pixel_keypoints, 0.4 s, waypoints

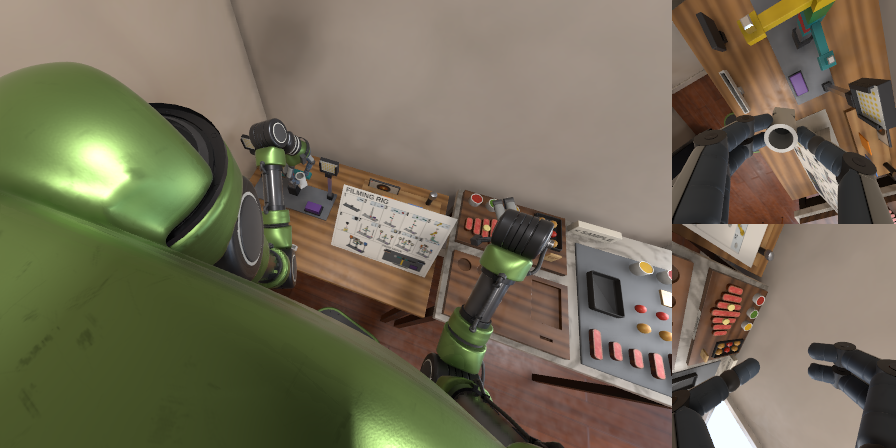R 444 -18 649, 38 -44 82, -37 -88 -30, 46, tips 0 -32 129, 12 31 131, -12 31 131. L -123 -167 856, -2 45 89, 78 -55 29, 24, tips 0 20 144, 12 -20 146, -12 -22 147. Base. Camera 1029, 0 -43 -90

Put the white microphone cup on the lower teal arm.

R676521502667503500664474503t500499500i500500500m500499500 L421349532432384528428393530t500478491i500519493m500523491 B500500500
